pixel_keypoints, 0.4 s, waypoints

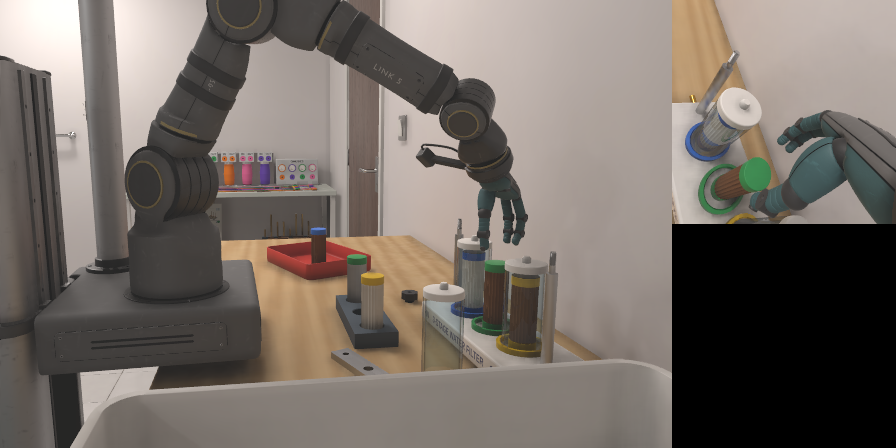R 245 24 819, 0 99 16, 76 -11 64, 58, tips 13 4 105, 20 73 105, 6 74 105. Base. Camera 328, 0 -99 -16

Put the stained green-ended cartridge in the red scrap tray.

R663450510646573513672562506t500504500i500496500m500496500 B500500500
